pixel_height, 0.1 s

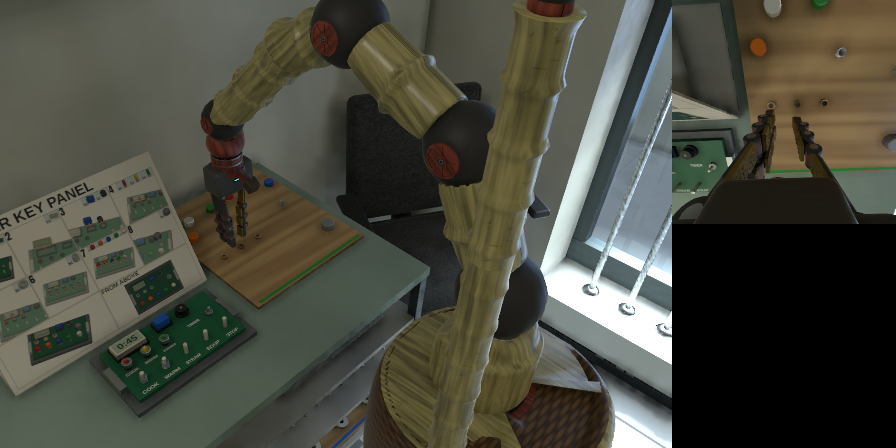R -203 865 1030, 0 100 -2, 70 1 72, 25. Base. Camera 946, 1 63 78, 100 -2 0

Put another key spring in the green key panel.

R237216080501500500500 B500500500
